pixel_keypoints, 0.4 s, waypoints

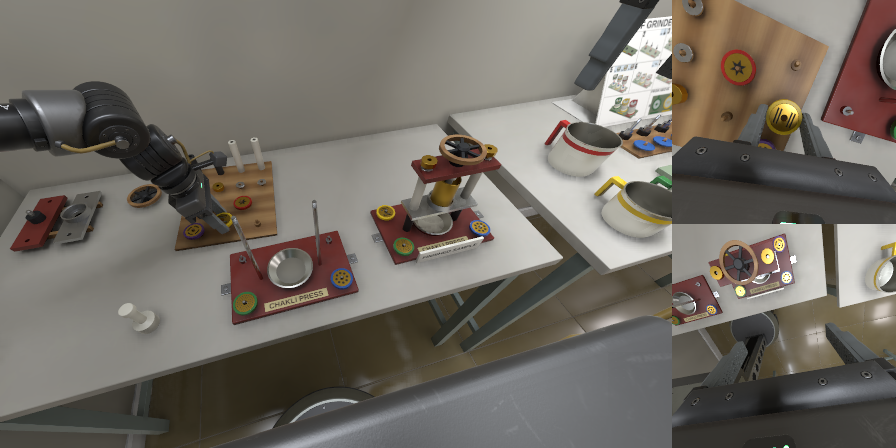R 339 -175 304, 0 63 78, 97 -19 15, 110. L -268 -10 626, 24 54 81, 35 73 -59, 45. Base. Camera 536, 0 -63 -78

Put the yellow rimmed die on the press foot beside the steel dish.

R894090498 L358472394398536415393507410 B500500500
